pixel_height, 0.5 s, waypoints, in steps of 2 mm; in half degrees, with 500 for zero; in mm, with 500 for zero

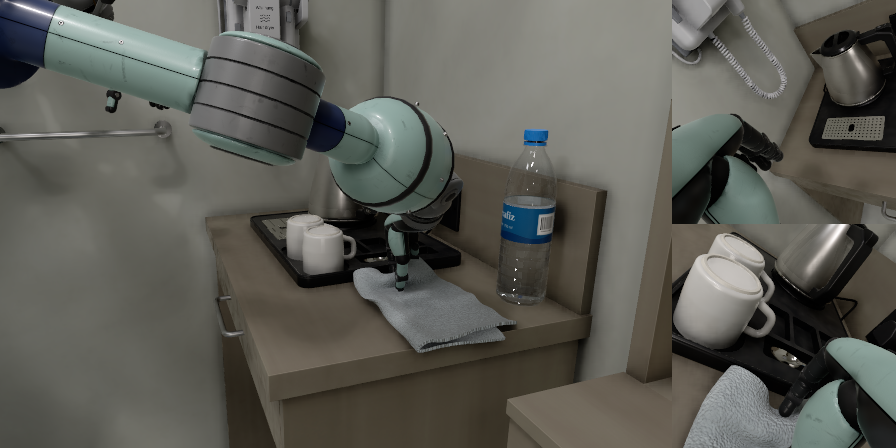R 97 309 788, -1 100 10, -9 -10 99, 19, tips 15 23 125, 15 70 125, 7 43 72, -10 40 66. L -338 43 913, 0 100 0, -44 0 -90, 96, tips 15 12 123, 21 -106 124, 4 -106 125, -13 -107 122. Camera 1135, 0 27 96, 100 0 0

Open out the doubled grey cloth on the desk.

R399249434500507500499t500500500i500500500m500500501r500500500 L138103546
